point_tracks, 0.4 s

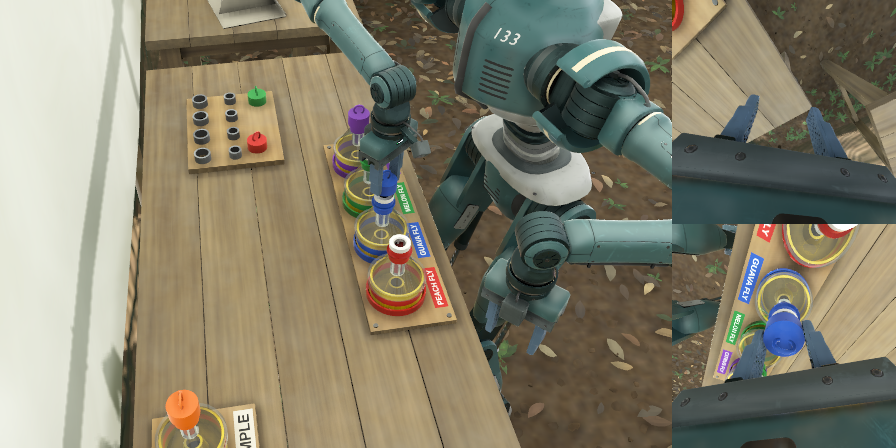R 92 -81 1303, -1 70 71, -67 52 -53, 44. L 270 169 1066, -1 71 71, 80 43 -42, 59. Base. Camera 1053, 0 -70 -71
0: (388.6, 128.7, 1.218)
1: (394.8, 171.7, 1.320)
2: (373.4, 188.4, 1.286)
10: (527.3, 282.5, 0.981)
11: (535.2, 346.0, 1.050)
12: (488.4, 320.3, 1.083)
base: (0.000, 0.000, 0.000)

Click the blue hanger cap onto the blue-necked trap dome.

0: (388.8, 129.3, 1.218)
1: (394.2, 173.2, 1.318)
2: (374.5, 188.5, 1.287)
10: (527.3, 282.2, 0.981)
11: (535.2, 345.8, 1.050)
12: (488.4, 320.1, 1.083)
